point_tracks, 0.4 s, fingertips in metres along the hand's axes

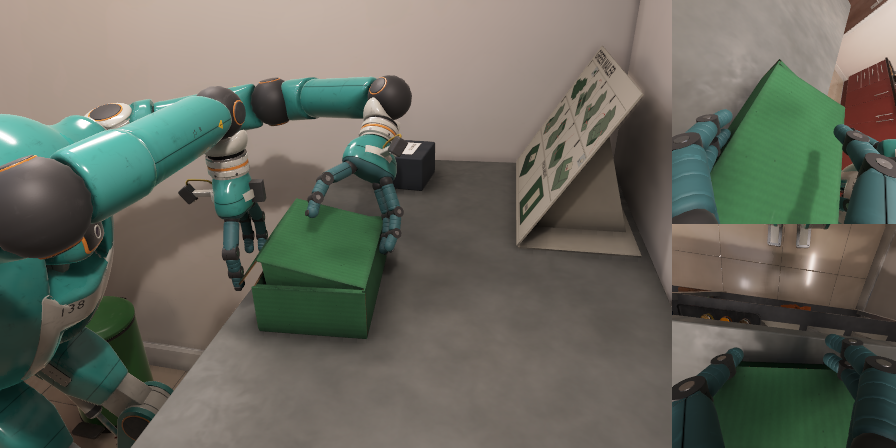R -138 57 845, 10 89 44, 11 -45 89, 90, tips 0 -55 146, 12 53 147, -12 52 147. L 23 3 806, -28 90 -35, -85 -40 -35, 114, tips 0 65 145, 12 -64 147, -12 -68 146. Base. Camera 1321, -7 -89 -44
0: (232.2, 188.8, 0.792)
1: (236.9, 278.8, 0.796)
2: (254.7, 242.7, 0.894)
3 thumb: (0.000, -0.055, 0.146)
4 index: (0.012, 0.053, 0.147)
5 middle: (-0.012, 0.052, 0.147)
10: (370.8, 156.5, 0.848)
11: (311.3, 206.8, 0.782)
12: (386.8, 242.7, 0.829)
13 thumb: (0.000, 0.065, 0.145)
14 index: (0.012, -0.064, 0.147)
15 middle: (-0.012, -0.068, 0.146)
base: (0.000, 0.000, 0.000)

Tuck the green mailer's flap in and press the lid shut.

0: (236.6, 169.6, 0.776)
1: (241.9, 261.3, 0.780)
2: (259.2, 226.7, 0.877)
3 thumb: (0.000, -0.053, 0.146)
4 index: (0.012, 0.052, 0.147)
5 middle: (-0.012, 0.053, 0.147)
10: (370.3, 157.4, 0.848)
11: (314.9, 209.4, 0.785)
12: (381.6, 241.8, 0.827)
15 middle: (-0.012, -0.055, 0.149)
